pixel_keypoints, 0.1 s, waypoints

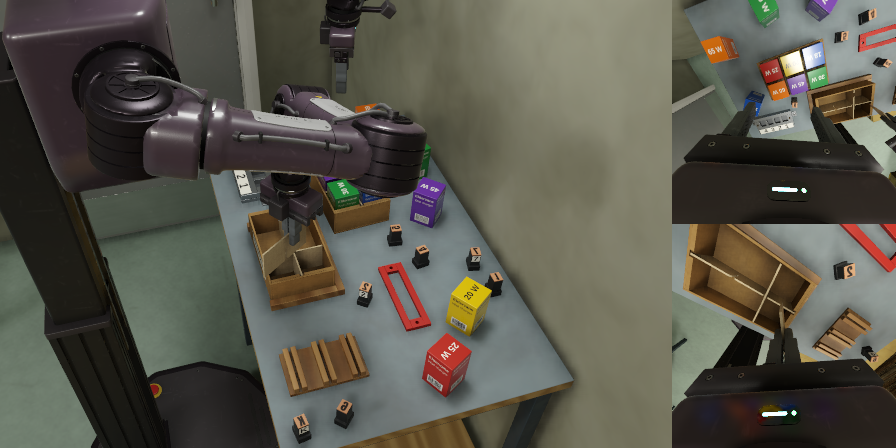R -83 24 1233, -4 74 67, 80 43 -43, 2. L 14 -308 1351, -1 71 70, -6 70 -71, 80. Base. Camera 1867, 1 -71 -71

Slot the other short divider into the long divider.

R458400549455468547458475547 L506197500504297500507259500 B499500500
